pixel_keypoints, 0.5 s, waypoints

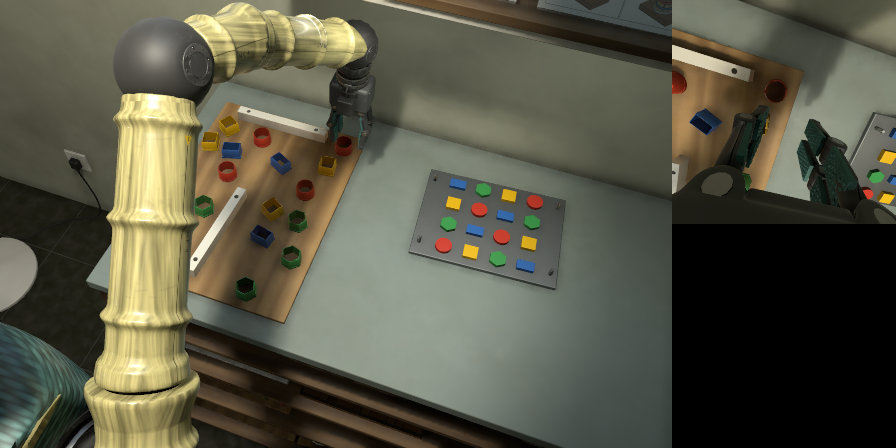R 31 -196 1326, -1 57 82, 94 28 -19, 49. Base. Camera 1091, 1 -57 -82

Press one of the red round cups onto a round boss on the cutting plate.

R508291530492345528522358529 B500500500
